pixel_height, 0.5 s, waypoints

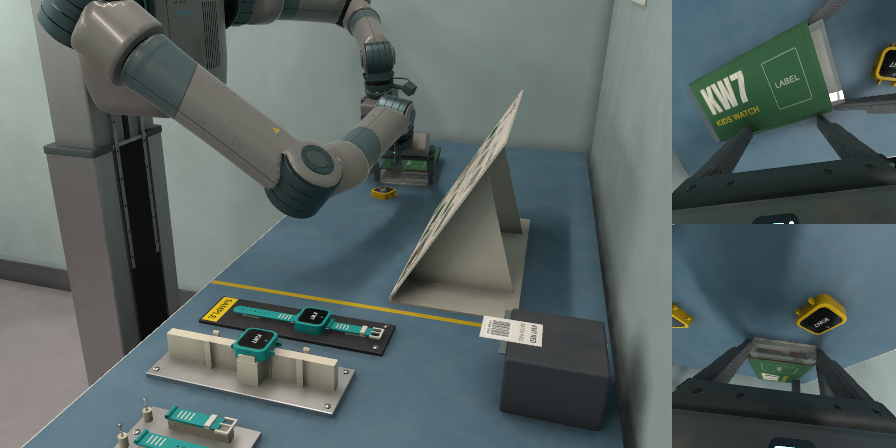R 159 446 1403, 17 71 68, -97 0 24, 116. L 117 435 1522, 8 98 17, -45 19 -87, 119. Base. Camera 472, 0 38 93, 100 1 0

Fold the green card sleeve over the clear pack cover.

R402175025501500500490 L382156040513504493501 B500500500
